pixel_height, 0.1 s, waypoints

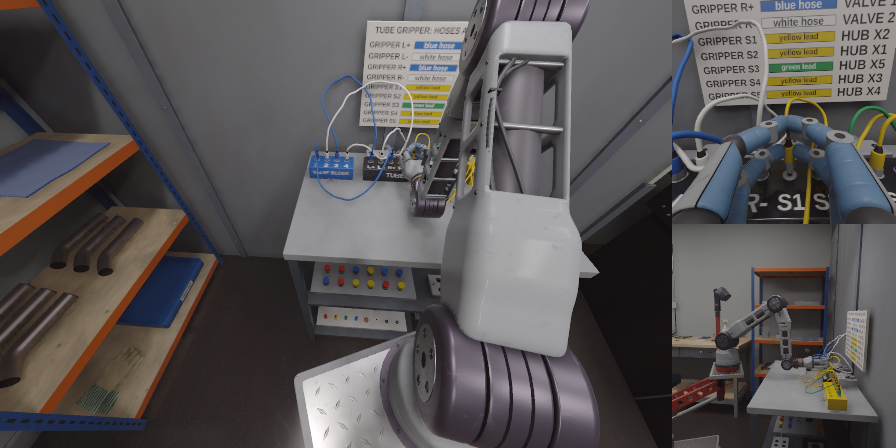R 266 398 706, 6 -8 99, 100 1 -6, 0, tips 18 -1 146, 18 8 145, -18 17 144, -18 -6 144. Camera 500, 0 74 68, 100 0 0

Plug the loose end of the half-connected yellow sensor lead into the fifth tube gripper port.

R411154087t500528480i500462473m500462477r500536473
